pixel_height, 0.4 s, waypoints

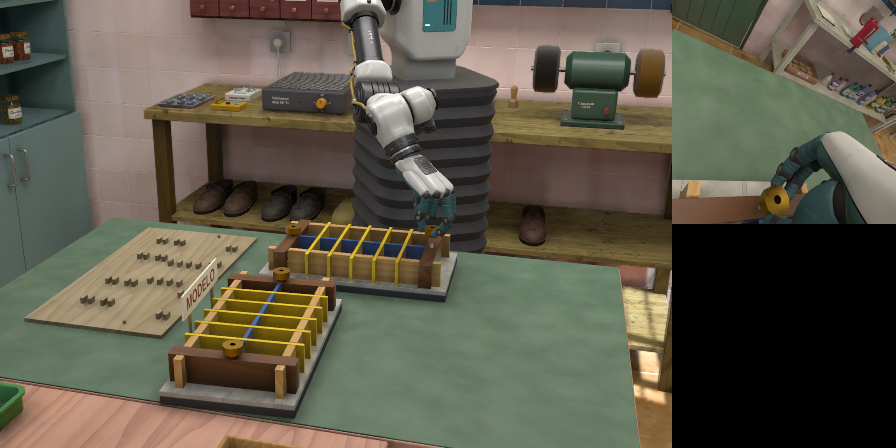R 181 534 1471, -1 100 -1, 72 0 -70, 20, tips 15 27 124, 24 63 125, 6 60 125, -10 43 56, -22 42 51. Base. Camera 640, 0 34 94, 100 0 0

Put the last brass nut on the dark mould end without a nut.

R431230099498500498485t501509498i499494498m500497499r499500500l501499501
